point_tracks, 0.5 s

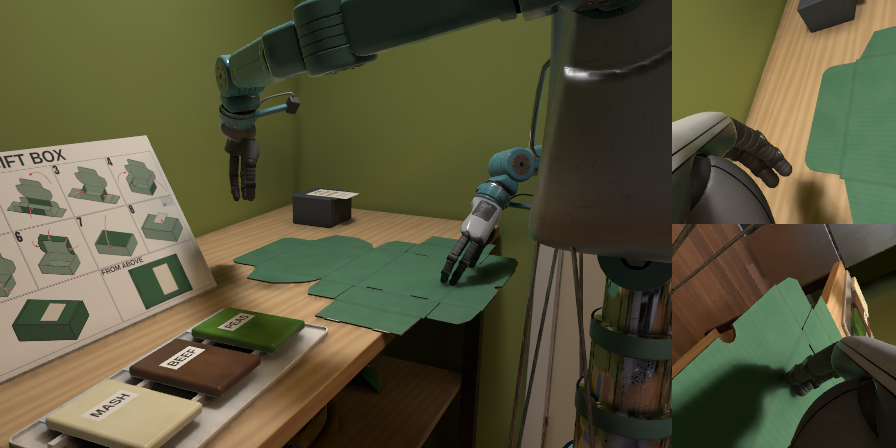R 238 87 1167, -30 88 38, -51 19 -84, 96, tips 15 -12 123, 21 106 124, 4 106 125. L -164 -57 1125, 6 100 8, 33 6 -94, 62, tips 15 -8 124, 21 -85 126, 4 -86 125. Base. Camera 1181, 0 -97 -24
0: (485.6, 213.2, 1.121)
1: (470.9, 261.6, 1.216)
2: (450.0, 277.4, 1.119)
3: (0.015, -0.012, 0.123)
4: (0.021, 0.106, 0.124)
5: (0.004, 0.106, 0.125)
10: (240.6, 125.5, 1.115)
11: (249.6, 192.1, 1.086)
12: (241.1, 191.7, 1.164)
13: (0.015, -0.008, 0.124)
14: (0.021, -0.085, 0.126)
15: (0.004, -0.086, 0.125)
base: (0.000, 0.000, 0.000)

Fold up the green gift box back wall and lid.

0: (489.4, 221.9, 1.122)
1: (471.0, 267.8, 1.219)
2: (450.4, 284.1, 1.122)
10: (240.5, 125.6, 1.116)
11: (249.6, 192.1, 1.086)
12: (241.0, 191.7, 1.164)
15: (0.004, -0.085, 0.125)
